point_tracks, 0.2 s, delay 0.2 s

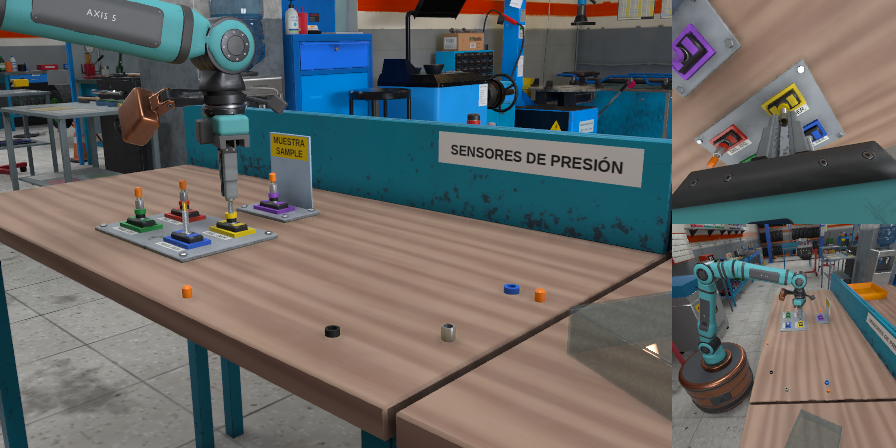R -171 -55 1107, 2 97 25, 38 22 -90, 12. Camera 296, -2 -97 -25
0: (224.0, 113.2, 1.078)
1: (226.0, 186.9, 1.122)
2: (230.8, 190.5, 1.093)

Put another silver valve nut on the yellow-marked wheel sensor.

0: (224.7, 125.5, 1.083)
1: (227.6, 199.1, 1.121)
2: (230.6, 201.5, 1.103)
